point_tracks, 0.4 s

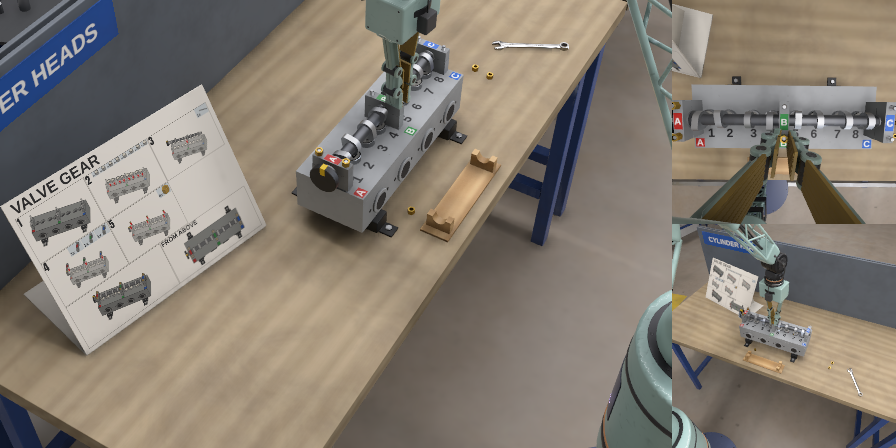R 117 -246 1890, 0 67 74, 62 -58 52, 12. Camera 1438, 0 -67 -74
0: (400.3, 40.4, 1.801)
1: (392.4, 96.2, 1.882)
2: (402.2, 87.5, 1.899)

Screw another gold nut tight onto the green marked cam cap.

0: (400.1, 40.2, 1.802)
1: (392.1, 92.6, 1.889)
2: (402.4, 90.9, 1.892)
